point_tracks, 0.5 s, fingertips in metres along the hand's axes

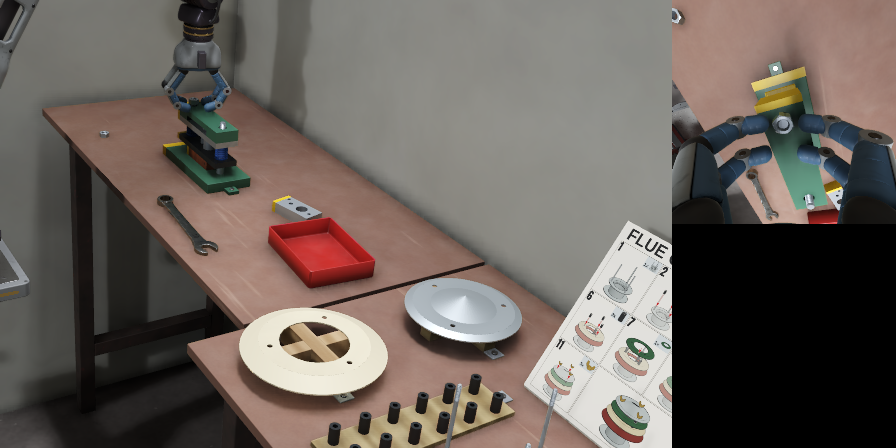R -289 -236 1884, -11 89 45, 94 -5 33, 28, tips 19 -22 130, 18 22 131, -18 22 130, -18 -21 130. Camera 1650, 10 -89 -45
0: (196.6, 51.6, 1.830)
1: (182.8, 108.4, 1.876)
2: (206.0, 108.1, 1.892)
3 thumb: (0.019, -0.022, 0.130)
4 index: (0.018, 0.022, 0.131)
5 middle: (-0.018, 0.022, 0.130)
6 ring: (-0.018, -0.021, 0.130)

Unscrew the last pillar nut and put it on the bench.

0: (187.7, 49.6, 1.834)
1: (180.0, 103.3, 1.900)
2: (190.9, 109.2, 1.876)
3 thumb: (0.019, -0.017, 0.130)
4 index: (0.018, 0.017, 0.131)
5 middle: (-0.018, 0.017, 0.130)
6 ring: (-0.018, -0.016, 0.130)
